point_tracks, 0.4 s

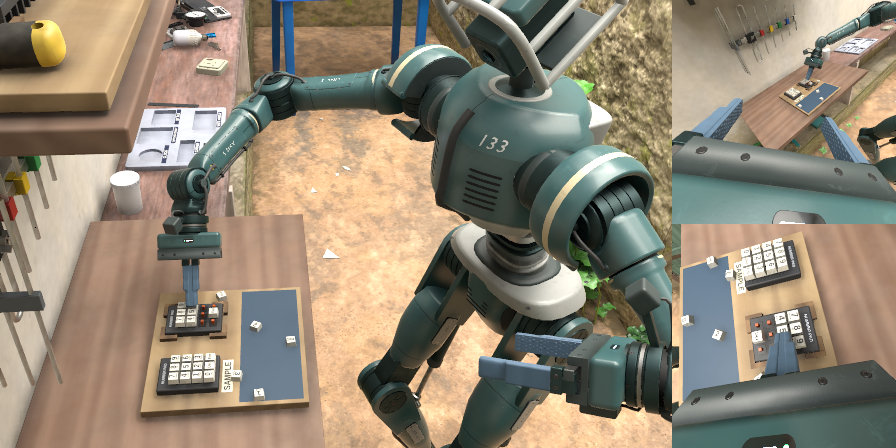R -263 137 1216, 4 100 -4, -99 3 -10, 0. L 189 142 727, -84 -5 53, 54 -6 84, 110. Base. Camera 900, 3 -80 -60
0: (188.9, 232.5, 1.220)
1: (196.4, 298.2, 1.217)
2: (185.2, 298.7, 1.215)
10: (627.7, 372.0, 0.663)
11: (526.3, 341.1, 0.782)
12: (488.4, 368.1, 0.672)
base: (0.000, 0.000, 0.000)

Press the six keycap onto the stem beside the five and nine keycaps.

0: (188.6, 230.6, 1.216)
1: (196.7, 296.3, 1.214)
2: (185.3, 296.9, 1.213)
10: (625.4, 373.0, 0.662)
11: (524.4, 342.0, 0.781)
12: (485.9, 369.4, 0.672)
